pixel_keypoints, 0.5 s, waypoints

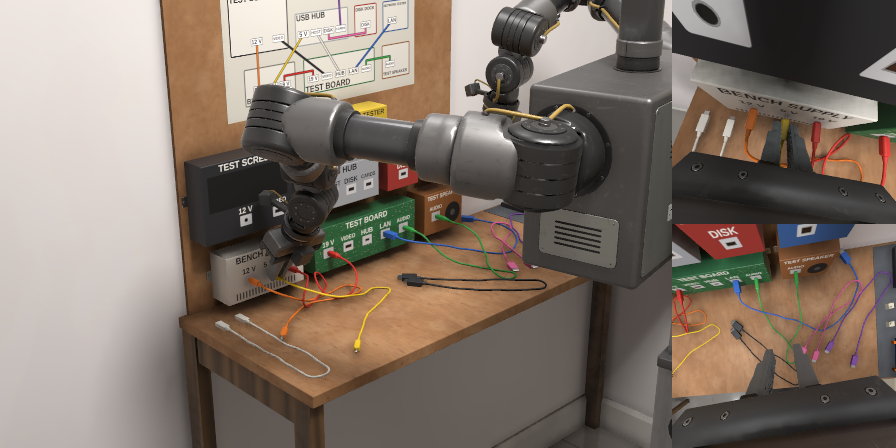R 295 -113 1916, -16 85 51, 69 -27 67, 26. L -112 91 1815, -35 63 69, 76 -24 60, 10. Base. Camera 780, -2 -94 -35

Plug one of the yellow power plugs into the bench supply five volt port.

R659334501637418501651411501 L456509506442565504431570506 B500500500
